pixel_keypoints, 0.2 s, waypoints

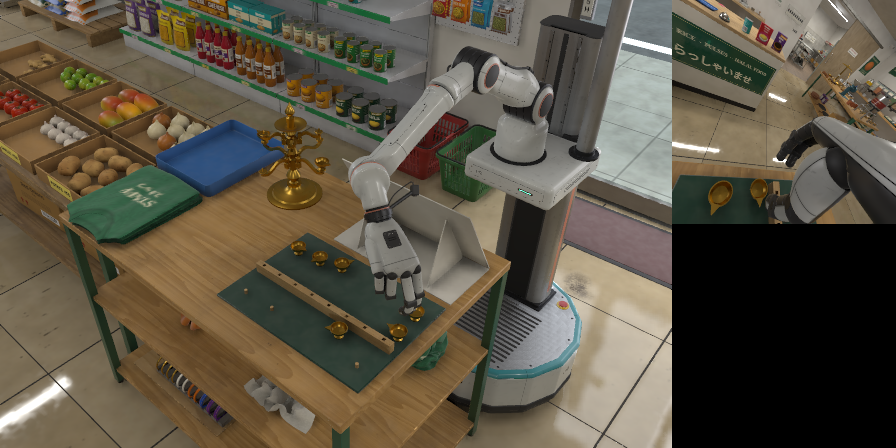R 152 169 1541, 3 80 60, 37 54 -75, 58, tips 21 27 177, 34 106 178, 9 106 178, -14 57 94, -30 55 85. Base. Camera 2041, -1 -79 -61

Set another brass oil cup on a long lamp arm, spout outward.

R565566514556610510570637514r500500500l500500500 B500500500
